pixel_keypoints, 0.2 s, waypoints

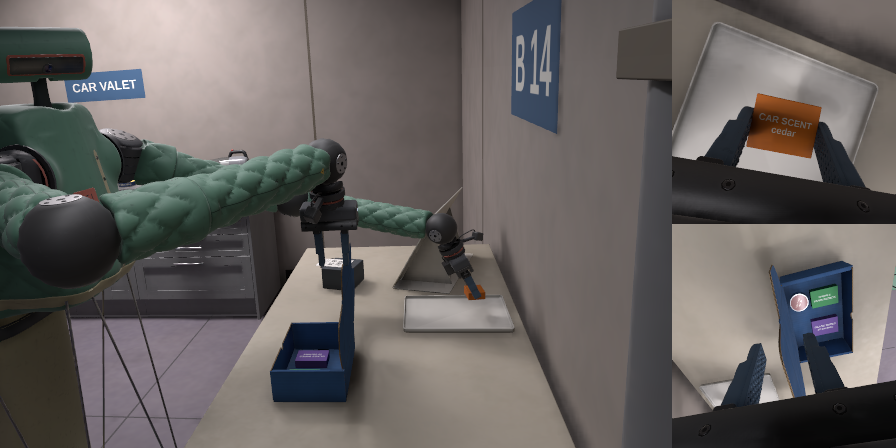R -4 72 1148, 9 92 38, -99 4 13, 38. L 396 189 1612, 49 84 23, 0 26 -97, 59. Base. Camera 1497, -7 -97 -25

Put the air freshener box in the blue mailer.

R492470500511550500483551500 L598543499619602501614588496 B500500500
